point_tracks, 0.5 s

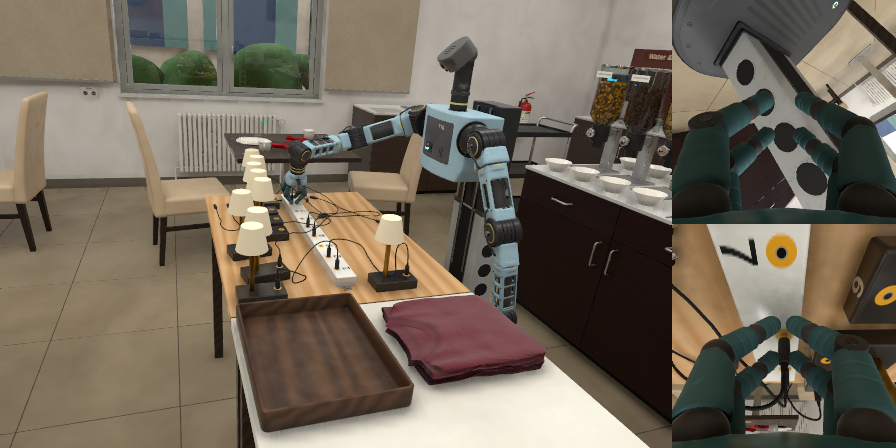R -171 -102 1922, -17 75 64, -95 5 -30, 3, tips 18 -10 131, 19 10 131, -19 11 132, -19 -11 132. L 516 378 1795, -16 31 94, -75 -66 9, 17, tips 19 17 131, 19 -17 131, -19 -16 131, -19 17 131. Base. Camera 1465, 7 -93 -36
0: (295.6, 172.9, 1.845)
1: (295.1, 197.3, 1.926)
2: (289.3, 197.5, 1.919)
3: (0.018, -0.010, 0.131)
4: (0.019, 0.010, 0.131)
5: (-0.019, 0.011, 0.132)
6: (-0.019, -0.011, 0.132)
10: (488.2, 320.6, 1.683)
11: (469.5, 321.0, 1.797)
12: (477.2, 327.8, 1.794)
13: (0.019, 0.017, 0.131)
14: (0.019, -0.017, 0.131)
15: (-0.019, -0.016, 0.131)
16: (-0.019, 0.017, 0.131)
base: (0.000, 0.000, 0.000)

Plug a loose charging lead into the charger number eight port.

0: (295.6, 174.9, 1.850)
1: (295.1, 199.2, 1.930)
2: (289.3, 199.4, 1.923)
3: (0.018, -0.009, 0.131)
4: (0.019, 0.009, 0.131)
5: (-0.019, -0.014, 0.118)
6: (-0.019, 0.014, 0.118)
10: (488.1, 320.5, 1.683)
11: (469.4, 320.9, 1.797)
12: (477.2, 327.8, 1.794)
13: (0.019, 0.016, 0.131)
15: (-0.019, -0.017, 0.131)
